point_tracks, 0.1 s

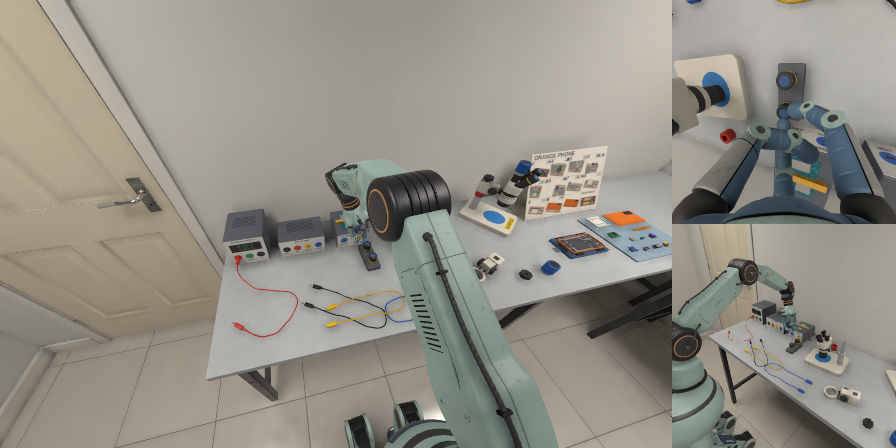R 107 49 815, 37 74 57, -89 10 45, 21, tips 0 28 103, 12 7 147, -12 7 147. Base. Camera 1498, 0 -71 -70
0: (353.7, 211.2, 0.747)
1: (369.7, 236.0, 0.806)
2: (359.1, 236.8, 0.824)
3: (0.000, 0.028, 0.103)
4: (0.012, 0.007, 0.147)
5: (-0.012, 0.007, 0.147)
base: (0.000, 0.000, 0.000)

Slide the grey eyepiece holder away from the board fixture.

0: (346.0, 221.8, 0.757)
1: (364.4, 241.0, 0.826)
2: (354.2, 244.2, 0.839)
3: (0.000, 0.028, 0.102)
4: (0.011, 0.007, 0.146)
5: (-0.013, 0.007, 0.147)
